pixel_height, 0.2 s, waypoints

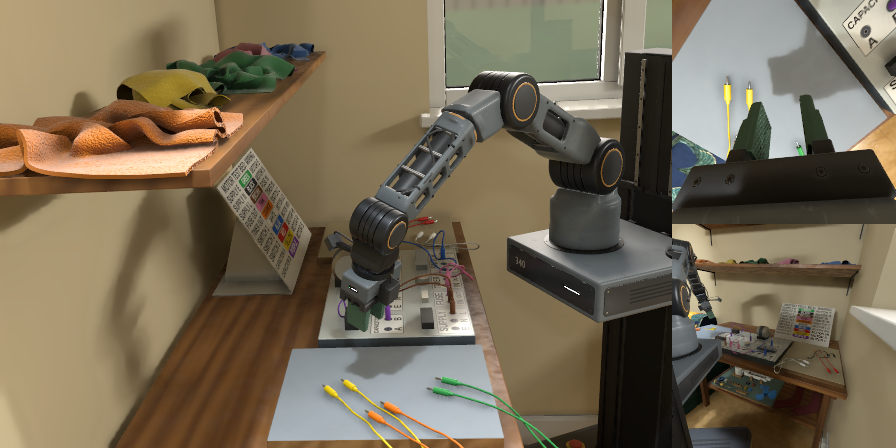R 17 536 1150, -14 94 30, 65 -14 75, 34. Base. Camera 676, -2 31 95, 100 6 0

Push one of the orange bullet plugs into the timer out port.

R370326132510500516500 B500500500
